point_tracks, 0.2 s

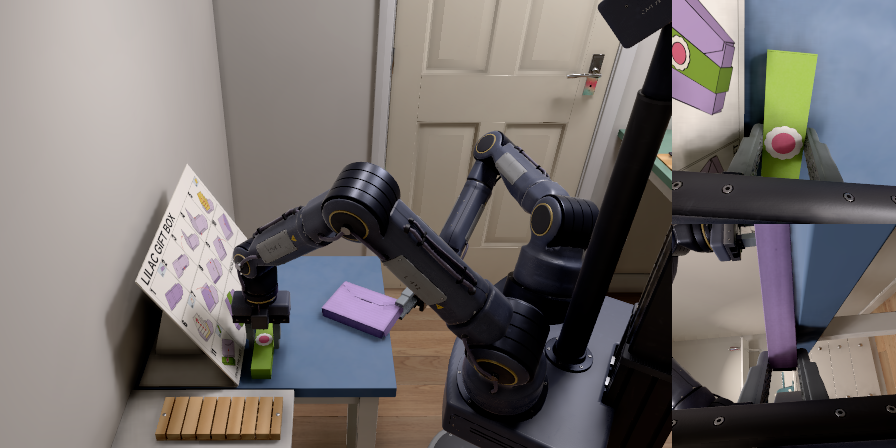R 145 189 1270, -56 46 -69, -1 83 56, 25. L -147 243 1169, -1 83 56, 100 0 2, 39. Base. Camera 880, 1 -83 -56
0: (423.9, 279.1, 1.353)
1: (400.6, 299.7, 1.258)
2: (399.1, 314.6, 1.283)
10: (259.8, 296.6, 1.102)
11: (277.9, 340.7, 1.169)
12: (249.1, 340.8, 1.168)
base: (0.000, 0.000, 0.000)

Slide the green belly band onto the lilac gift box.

0: (423.9, 279.1, 1.353)
1: (400.5, 300.3, 1.259)
2: (399.1, 314.0, 1.282)
10: (260.2, 296.6, 1.101)
11: (277.1, 340.7, 1.168)
12: (249.7, 340.7, 1.167)
